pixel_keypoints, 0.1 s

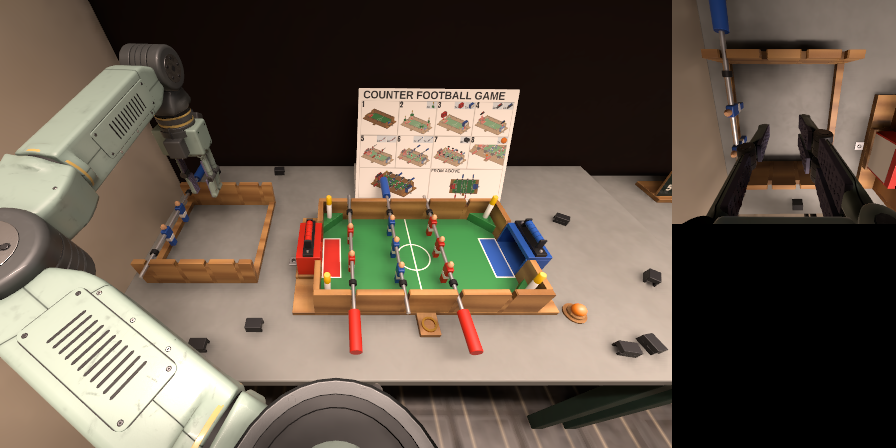R -302 -89 641, 1 70 72, 100 0 -1, 36. Base. Head 0 46. Camera 547, 0 -69 -72

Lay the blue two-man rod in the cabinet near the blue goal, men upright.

R321369513332440512357440512 B500500500 E500499
